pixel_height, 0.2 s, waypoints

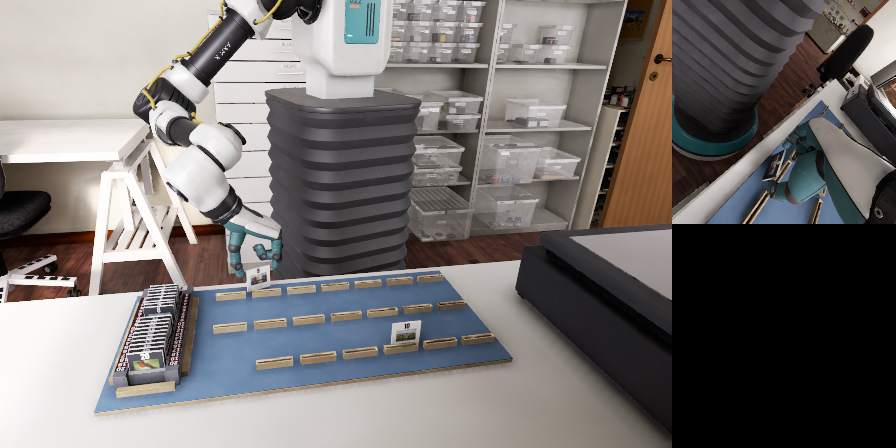R -136 404 731, 0 100 0, 86 0 52, 35, tips 15 12 124, 15 81 125, 6 44 74, -10 41 66, -21 39 60. Base. Camera 460, 1 39 92, 100 -2 0

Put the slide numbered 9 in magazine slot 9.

R258268051500500500492t500505500i500495500m500500499r500500500l500500500 B500500500
